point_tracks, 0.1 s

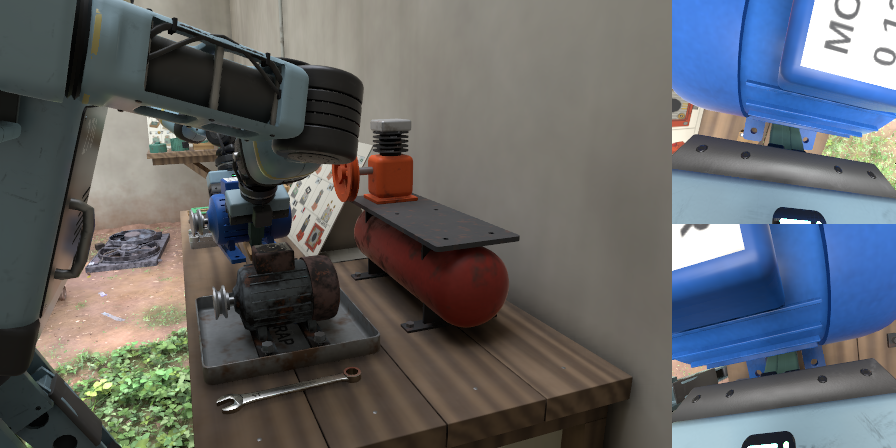R -160 36 963, -14 76 64, 92 -14 37, 0. L -205 4 1048, 18 98 -9, -91 13 -39, 0. Base. Camera 378, -2 -97 -26
0: (256.9, 193.1, 0.886)
1: (249.7, 241.7, 0.959)
2: (259.5, 240.1, 0.967)
10: (232.0, 171.0, 1.059)
11: (236.2, 225.3, 1.044)
12: (245.3, 224.1, 1.052)
base: (0.000, 0.000, 0.000)

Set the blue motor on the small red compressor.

0: (256.1, 167.3, 0.878)
1: (248.9, 217.2, 0.954)
2: (258.9, 215.9, 0.961)
10: (234.3, 151.9, 1.036)
11: (238.3, 206.9, 1.020)
12: (247.7, 205.8, 1.027)
